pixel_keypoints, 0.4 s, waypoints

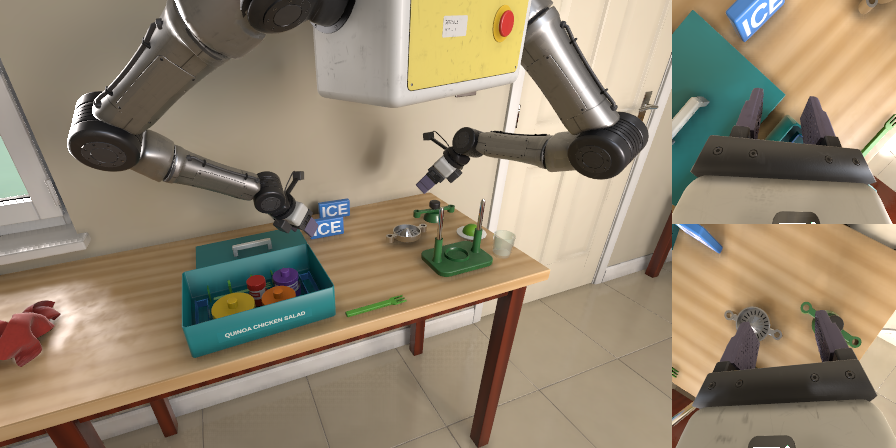R 279 -126 1090, -50 54 68, 55 -41 73, 70. L -86 6 962, 41 45 79, 80 24 -55, 48. Base. Camera 568, -5 -88 -46

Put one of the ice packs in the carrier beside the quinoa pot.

R619397500 L455442647487486604478472616 B500500500
